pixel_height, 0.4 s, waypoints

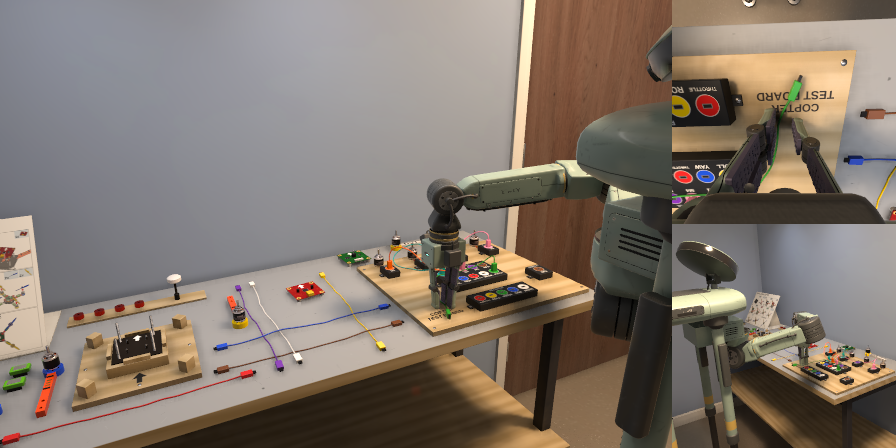R 222 508 953, 0 100 0, -94 0 -34, 21. Base. Camera 539, -1 31 95, 100 5 0

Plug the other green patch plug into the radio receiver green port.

R441281076 B500500500
